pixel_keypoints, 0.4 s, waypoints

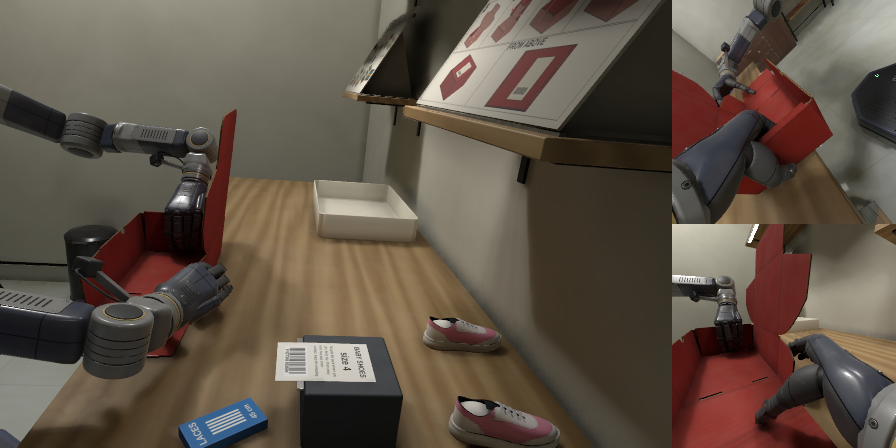R -255 117 739, -34 31 89, 65 -60 46, 96, tips 24 -11 123, 21 106 124, 4 106 125, -13 107 122, -28 105 102. L -348 43 978, -9 96 25, 4 -25 97, 18, tips 14 -24 124, 22 -59 126, 2 -56 123, -12 -53 121, -28 -76 109. Base. Camera 1193, 9 -95 -30

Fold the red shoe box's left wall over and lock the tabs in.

R349596497319654498374581498t488492496i500500500m500500500r500500500l500500500 L343446506345523499342527515t502494500i500503499m500501500r501497500l500500500
